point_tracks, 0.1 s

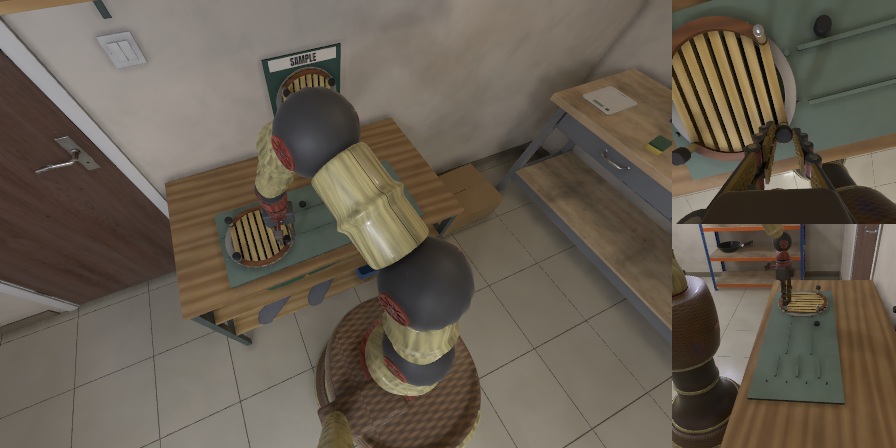R -176 45 972, 0 50 86, 98 -16 10, 27. Camera 938, 0 -51 -86
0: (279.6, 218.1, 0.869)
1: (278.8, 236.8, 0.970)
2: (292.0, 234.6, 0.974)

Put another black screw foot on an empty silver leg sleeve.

0: (279.8, 218.2, 0.870)
1: (280.2, 234.2, 0.977)
2: (290.8, 237.3, 0.971)
